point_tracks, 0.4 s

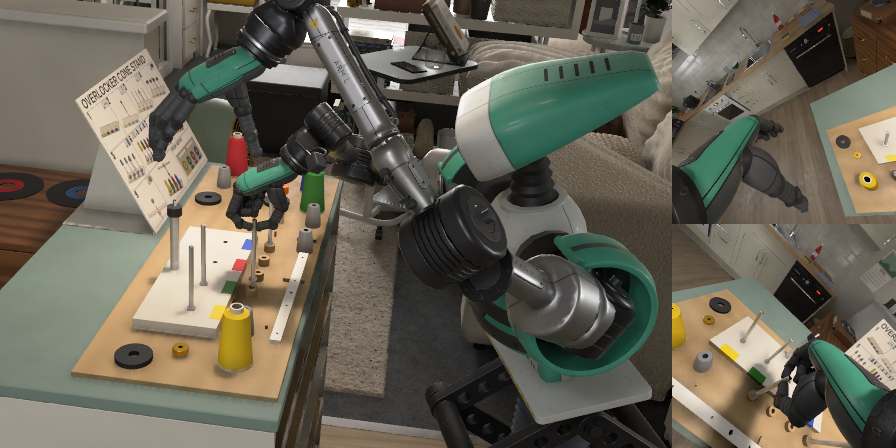R -141 13 1436, -13 90 42, -99 -10 -9, 0, tips 18 36 106, 19 54 108, 6 44 70, -10 40 62, -21 39 56. L -160 -96 1057, -8 90 43, 99 1 17, 96, tips 15 12 123, 21 -106 124, 4 -106 125, -13 -107 122, -28 -104 102. Base. Camera 1627, 8 -90 -43
0: (258.7, 165.1, 1.386)
1: (257.9, 231.2, 1.437)
2: (246.2, 230.0, 1.435)
3: (0.018, 0.036, 0.106)
4: (0.019, 0.054, 0.108)
5: (0.006, 0.044, 0.070)
6: (-0.010, 0.040, 0.062)
7: (-0.021, 0.039, 0.056)
10: (208.5, 51.5, 1.006)
11: (253.7, 147.1, 1.067)
12: (159.9, 145.2, 1.048)
13: (0.015, 0.012, 0.123)
14: (0.021, -0.106, 0.124)
15: (0.004, -0.106, 0.125)
16: (-0.013, -0.107, 0.122)
17: (-0.028, -0.104, 0.102)
base: (0.000, 0.000, 0.000)

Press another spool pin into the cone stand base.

0: (234.3, 140.1, 1.419)
1: (232.9, 205.9, 1.468)
2: (221.4, 204.0, 1.468)
3: (0.019, 0.043, 0.103)
4: (0.020, 0.048, 0.104)
5: (0.006, 0.044, 0.066)
6: (-0.010, 0.040, 0.058)
7: (-0.021, 0.040, 0.052)
10: (208.8, 51.5, 1.006)
11: (253.9, 147.1, 1.067)
12: (160.2, 145.3, 1.047)
